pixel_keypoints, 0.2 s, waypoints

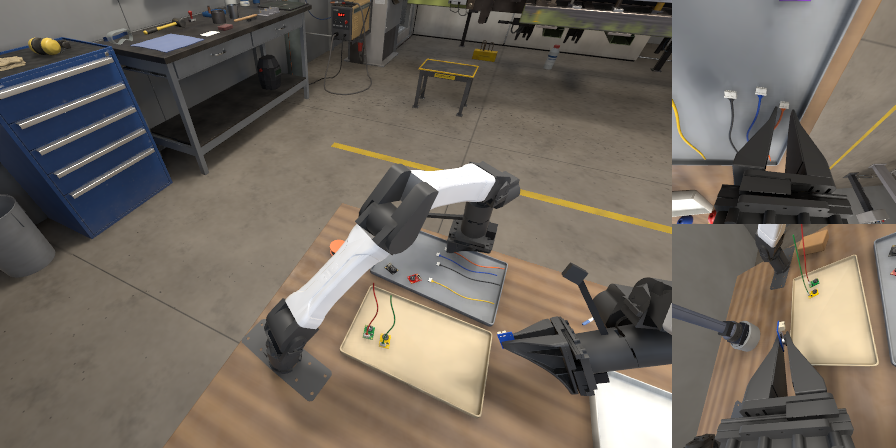R 277 188 502, -87 32 38, 24 -39 89, 7. L 305 61 839, 15 66 74, 45 -71 54, 18. Camera 649, 0 -72 -70

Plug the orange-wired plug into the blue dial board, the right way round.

R759652499672680507670667494 L617489500613527500609543500
